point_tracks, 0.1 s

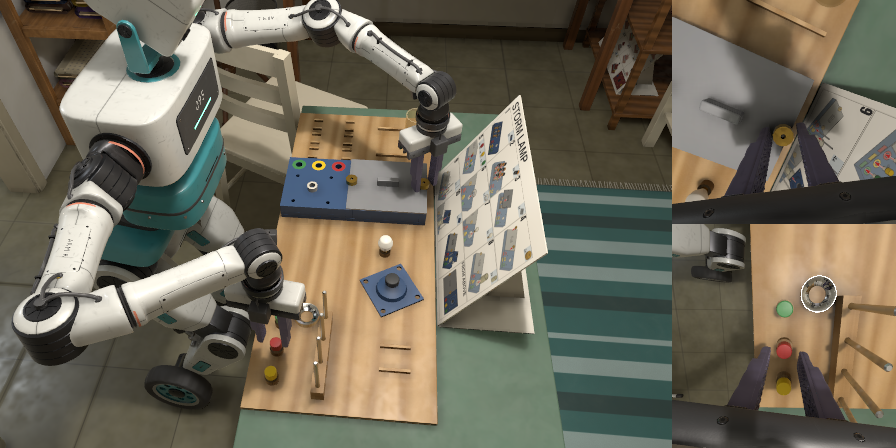R -117 211 1102, 2 64 77, 97 16 -16, 37. L 203 -97 1349, 3 63 77, 90 -35 26, 34. Base. Camera 1049, -2 -64 -77
0: (266.0, 301.0, 1.009)
1: (258.4, 332.5, 1.106)
2: (287.3, 338.4, 1.097)
10: (428.3, 142.3, 1.256)
11: (433.3, 177.0, 1.356)
12: (413.0, 185.0, 1.342)
base: (0.000, 0.000, 0.000)

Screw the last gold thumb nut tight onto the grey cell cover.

0: (265.9, 300.9, 1.010)
1: (258.3, 332.4, 1.106)
2: (287.2, 338.3, 1.097)
10: (428.2, 142.2, 1.256)
11: (430.7, 179.0, 1.352)
12: (415.6, 182.9, 1.345)
